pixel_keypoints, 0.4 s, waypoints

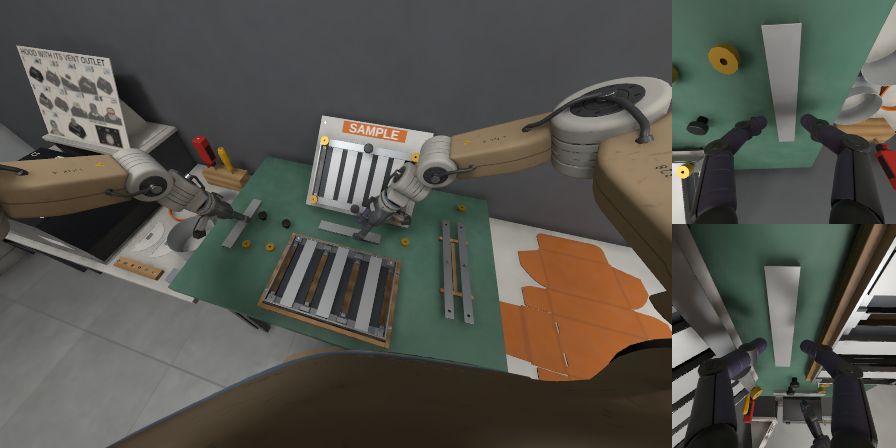R 68 10 673, -40 42 81, -32 77 -56, 39, tips 0 -28 146, 0 27 147. L -306 -18 695, 12 22 97, -96 -23 17, 39, tips 0 28 146, 0 -27 146. Base. Camera 600, 0 -59 -81

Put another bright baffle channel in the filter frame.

R538481541519498530515518538t500500500i500500500 L376473500394488498409493501t500499500i500501500 B500500500
